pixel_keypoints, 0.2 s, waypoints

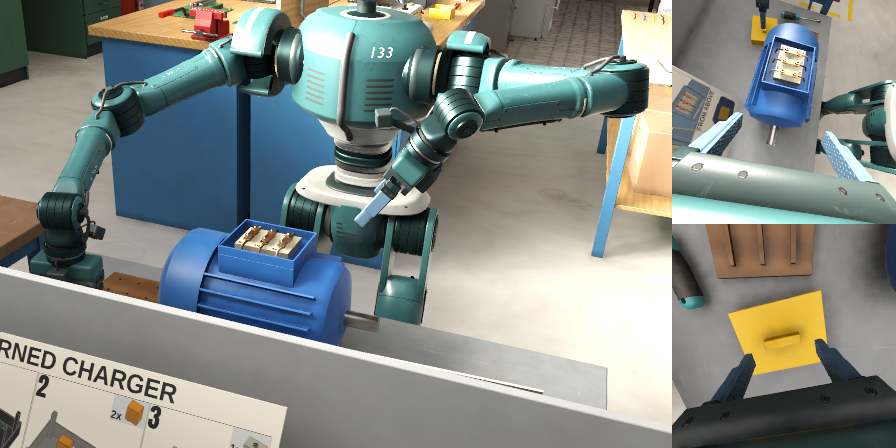R -470 166 1351, -6 90 44, 99 11 -9, 83. L 62 -34 1244, -58 63 51, 31 -41 86, 110. Base. Camera 850, 5 -90 -44

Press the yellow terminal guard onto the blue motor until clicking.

R232563507212645507265654508 L583394500 B500500500
